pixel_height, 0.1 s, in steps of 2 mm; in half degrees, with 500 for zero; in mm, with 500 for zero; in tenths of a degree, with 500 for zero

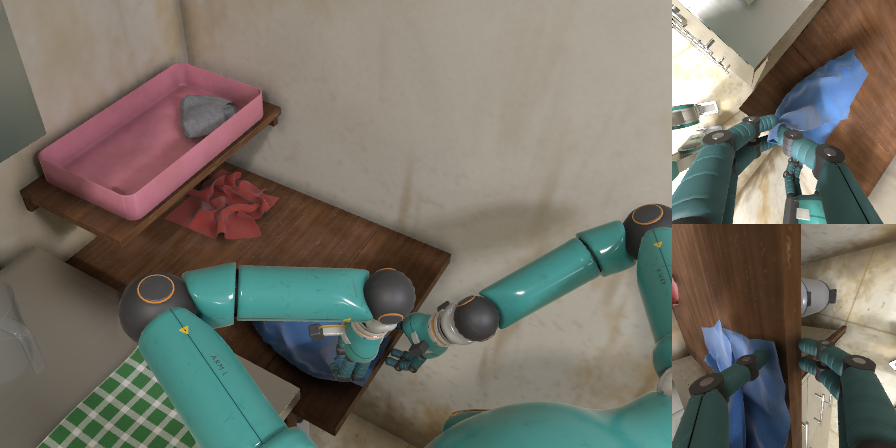R 111 1029 766, -55 77 33, 66 64 -40, 32, tips 0 -25 145, 12 24 147, -12 24 147. L 23 905 652, -25 94 25, -11 -28 95, 0, tips 0 -5 143, 12 -14 146, -12 -13 145. Base. Camera 1848, 1 68 73, 100 -2 0

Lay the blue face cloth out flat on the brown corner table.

R385347409500500500499t500500501i500500500 L340356471t500491495i500509497m500507497
